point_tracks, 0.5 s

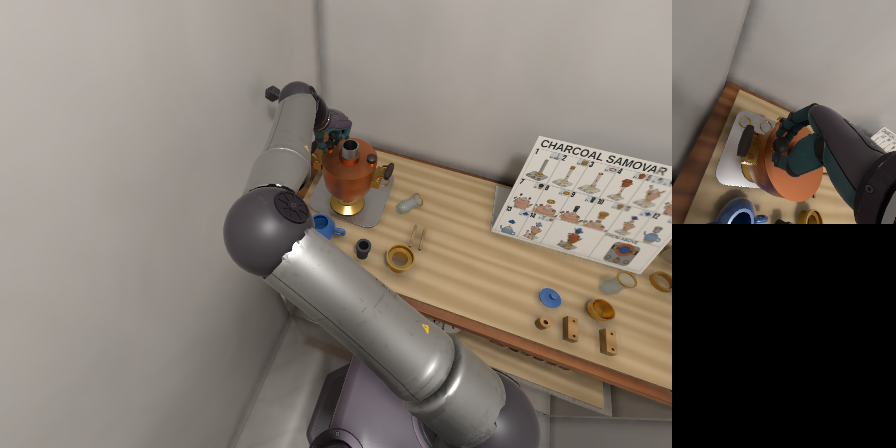R -18 -213 828, 0 52 86, 58 -70 42, 24, tips 15 27 124, 25 66 126, 6 66 125, -9 41 57, -22 41 52. Base. Camera 857, 0 -51 -86
0: (327.1, 105.2, 0.725)
1: (323.3, 148.0, 0.818)
2: (333.0, 138.3, 0.837)
3: (0.015, 0.027, 0.124)
4: (0.025, 0.066, 0.126)
5: (0.006, 0.066, 0.125)
6: (-0.009, 0.041, 0.057)
7: (-0.022, 0.041, 0.052)
base: (0.000, 0.000, 0.000)

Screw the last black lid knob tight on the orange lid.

0: (327.2, 106.1, 0.726)
1: (331.8, 149.8, 0.817)
2: (325.3, 137.7, 0.840)
3: (0.015, 0.025, 0.124)
4: (0.024, 0.069, 0.126)
5: (0.007, 0.068, 0.125)
6: (-0.010, 0.039, 0.062)
7: (-0.021, 0.040, 0.058)
